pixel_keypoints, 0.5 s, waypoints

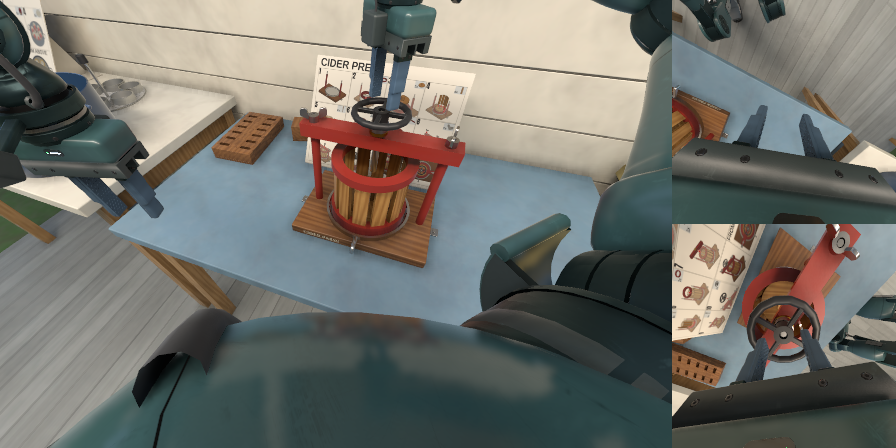R 83 -222 423, -1 63 77, 43 70 -57, 46. L -287 -24 350, 0 63 78, -100 -5 4, 46. Base. Head -26 51. Camera 1220, 0 -63 -77

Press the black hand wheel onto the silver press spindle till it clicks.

R576105126540267234568294206 L226356499277472500321475500 B500500500
